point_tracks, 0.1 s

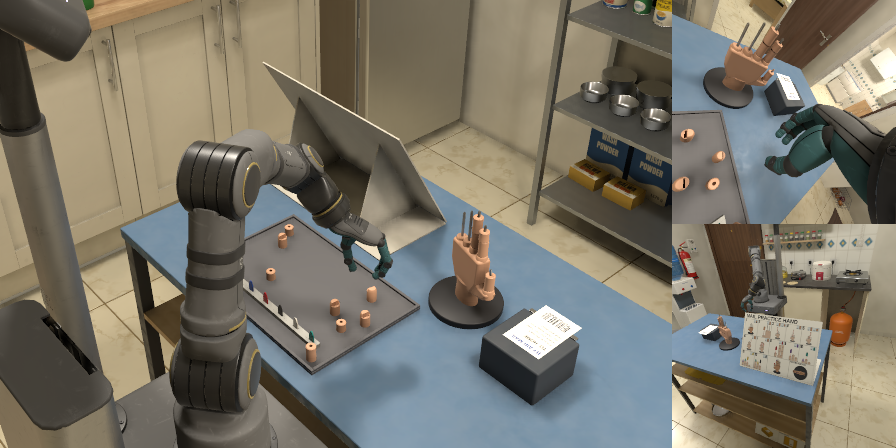R 48 74 1483, 1 80 60, 96 16 -23, 28, tips 13 19 104, 20 60 105, 5 60 106. Base. Camera 1111, 0 -80 -59
0: (364.8, 208.6, 1.412)
1: (350.0, 264.6, 1.489)
2: (378.1, 269.5, 1.478)
3: (0.013, 0.019, 0.104)
4: (0.020, 0.060, 0.105)
5: (0.005, 0.060, 0.106)
base: (0.000, 0.000, 0.000)

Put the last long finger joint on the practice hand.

0: (333.0, 240.6, 1.419)
1: (320.0, 294.2, 1.497)
2: (347.2, 300.5, 1.483)
